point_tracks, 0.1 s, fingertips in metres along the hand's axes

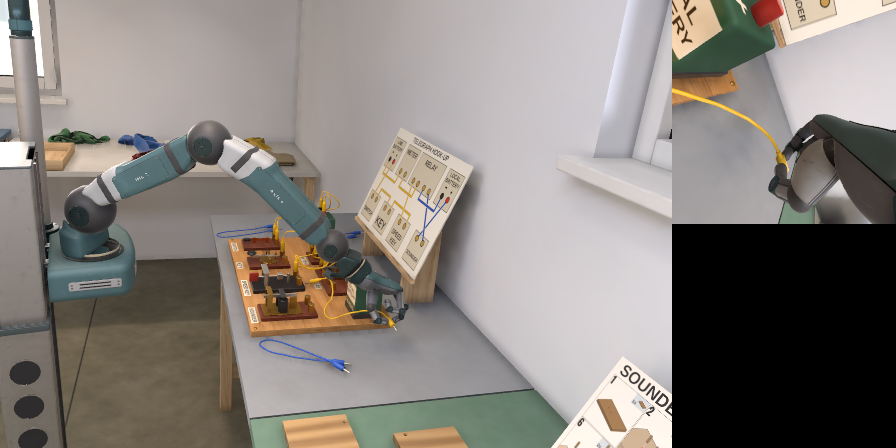R 131 237 1398, 19 98 -8, 92 -15 35, 2, tips 18 34 106, 18 57 108, 6 45 63. Base. Camera 755, 7 -94 -33
0: (381.0, 273.8, 1.408)
1: (386.9, 325.5, 1.394)
2: (395.3, 323.5, 1.402)
3 thumb: (0.018, 0.034, 0.106)
4 index: (0.018, 0.057, 0.108)
5 middle: (0.006, 0.045, 0.063)
base: (0.000, 0.000, 0.000)

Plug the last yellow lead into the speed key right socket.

0: (383.5, 267.5, 1.377)
1: (385.9, 319.9, 1.376)
2: (394.1, 318.5, 1.380)
3 thumb: (0.019, 0.043, 0.102)
4 index: (0.020, 0.049, 0.103)
